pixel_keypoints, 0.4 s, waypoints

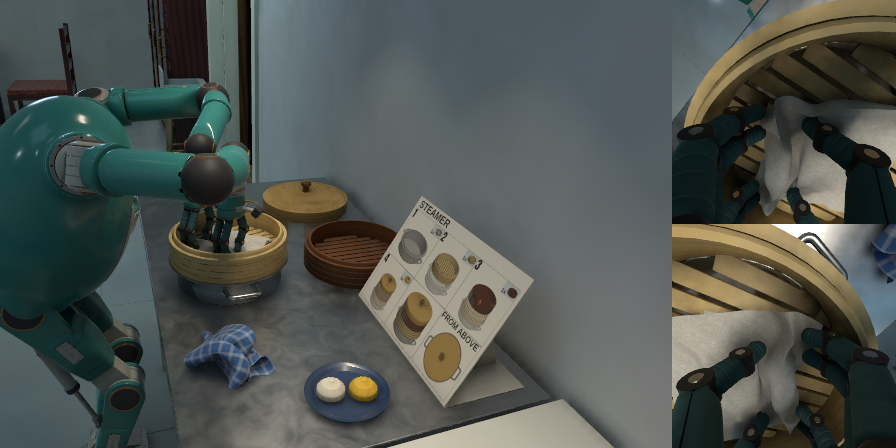R -255 64 1351, -9 94 34, -41 28 -87, 33, tips 0 -26 146, 12 24 147, -12 25 147. L -344 39 1394, -10 94 34, 40 -28 87, 34, tips 0 26 146, 12 -25 147, -12 -25 147. Base. Camera 764, 6 -91 -42

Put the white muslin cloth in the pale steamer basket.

R397471502400537499390545504t500503500i500496500m500496500 L364457502369520499357529504t500497500i500504500m500505500 B500500500
